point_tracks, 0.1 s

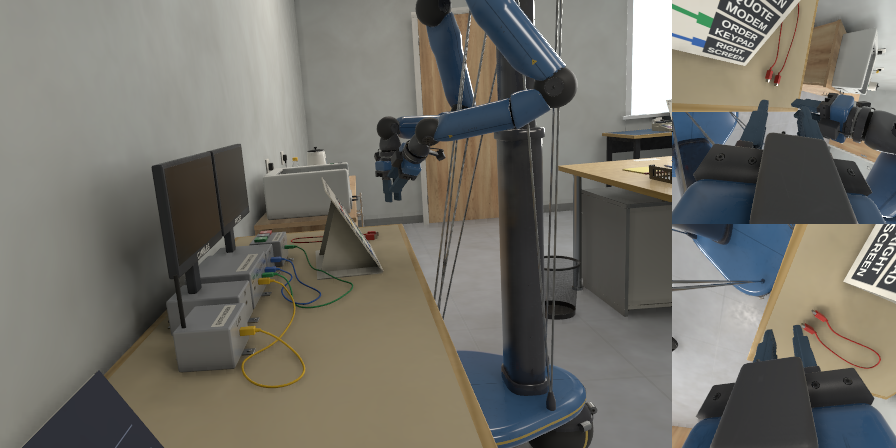R 186 -86 1747, 9 98 20, -84 18 -51, 27. L 173 -126 1591, -33 53 78, -4 -83 55, 44. Base. Camera 411, -9 -98 -20
0: (389.7, 159.8, 1.723)
1: (397.8, 195.5, 1.759)
2: (386.5, 197.7, 1.735)
10: (411.1, 155.2, 1.498)
11: (392.2, 172.3, 1.609)
12: (394.2, 189.2, 1.574)
base: (0.000, 0.000, 0.000)

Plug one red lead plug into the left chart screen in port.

0: (383.3, 165.6, 1.721)
1: (390.1, 201.2, 1.761)
2: (381.6, 203.7, 1.728)
10: (410.9, 155.2, 1.497)
11: (392.0, 172.3, 1.608)
12: (394.1, 189.3, 1.573)
